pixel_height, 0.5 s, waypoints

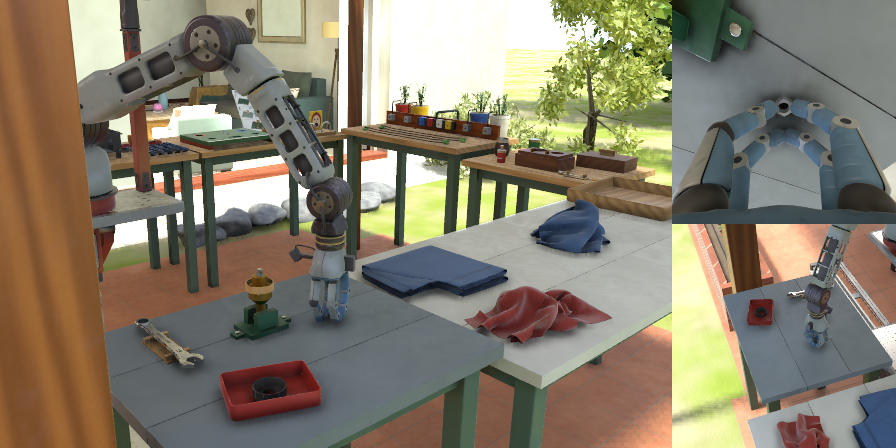R -9 574 1252, 1 100 0, 35 0 94, 14, tips 18 -15 146, 18 15 146, -18 6 143, -18 -6 143. Camera 590, 0 29 96, 100 0 0

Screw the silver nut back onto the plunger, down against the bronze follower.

R325288072499476501486t500511495i500485494m500493497r500507496
